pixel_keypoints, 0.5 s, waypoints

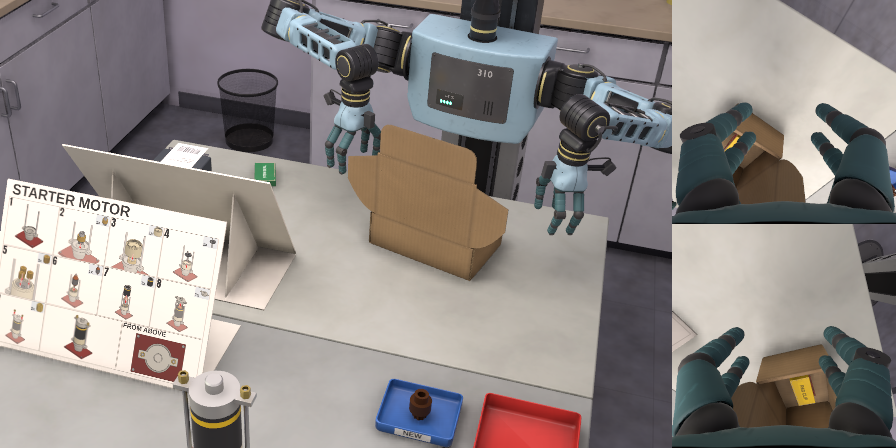R 38 -145 1965, -2 83 55, 73 -37 58, 83, tips 19 -49 131, 19 50 132, -19 49 131, -19 -49 131. L 426 -17 1766, -10 79 60, 14 61 -78, 65, tips 19 41 131, 19 -41 131, -19 -41 131, -19 40 131. Base. Camera 1124, 3 -83 -56

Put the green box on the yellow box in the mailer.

R434294557414366568455363543t500499500i500501500m500500500r500500500 L731410500722504501709468499i500500500m500500500r500501500 B500500500
